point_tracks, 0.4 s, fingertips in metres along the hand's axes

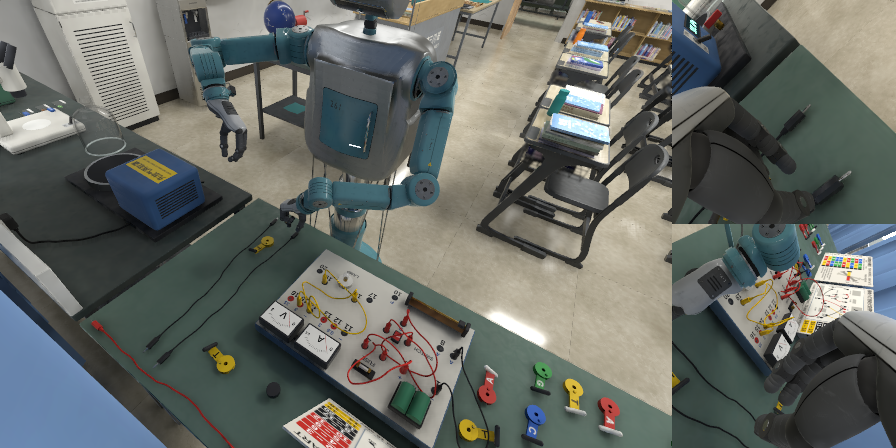R -290 -189 885, -28 86 43, 79 46 -40, 18, tips 15 30 124, 24 63 126, 7 63 125. L -138 7 1056, -8 72 68, 85 41 -34, 9, tips 15 -30 124, 15 -65 126, 6 -43 74. Base. Camera 793, 8 -73 -68
0: (235.1, 109.3, 0.833)
1: (224.0, 151.1, 0.892)
2: (233.0, 156.3, 0.877)
3 thumb: (0.015, 0.030, 0.124)
4 index: (0.024, 0.063, 0.126)
5 middle: (0.007, 0.063, 0.125)
10: (292.0, 196.3, 0.974)
11: (296.1, 227.0, 1.052)
12: (288.8, 223.3, 1.061)
13 thumb: (0.015, -0.030, 0.124)
14 index: (0.015, -0.065, 0.126)
15 middle: (0.006, -0.043, 0.074)
base: (0.000, 0.000, 0.000)

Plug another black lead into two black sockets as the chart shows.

0: (235.1, 109.3, 0.833)
1: (223.9, 151.1, 0.892)
2: (233.1, 156.3, 0.877)
10: (292.1, 201.0, 0.987)
11: (296.2, 231.1, 1.064)
12: (288.9, 227.3, 1.074)
13 thumb: (0.015, -0.029, 0.125)
14 index: (0.015, -0.064, 0.126)
15 middle: (0.006, -0.044, 0.075)
